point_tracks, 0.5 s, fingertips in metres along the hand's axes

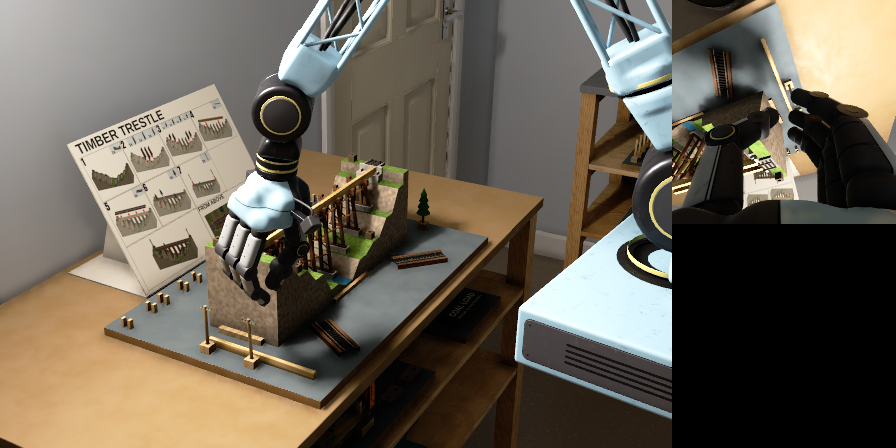R -109 82 1430, -14 88 46, -80 17 -57, 12, tips 0 -19 176, 30 17 178, 0 16 178, -30 17 179. Base. Camera 834, -1 -91 -42
0: (270.7, 206.6, 1.375)
1: (271.2, 275.8, 1.439)
2: (253.1, 280.3, 1.421)
3 thumb: (0.000, -0.019, 0.176)
4 index: (0.030, 0.017, 0.178)
5 middle: (0.000, 0.016, 0.178)
6 ring: (-0.030, 0.017, 0.179)
base: (0.000, 0.000, 0.000)

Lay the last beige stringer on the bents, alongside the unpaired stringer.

0: (284.8, 244.6, 1.385)
1: (290.5, 313.6, 1.445)
2: (277.7, 321.9, 1.420)
4 index: (0.030, 0.016, 0.178)
6 ring: (-0.030, 0.016, 0.179)
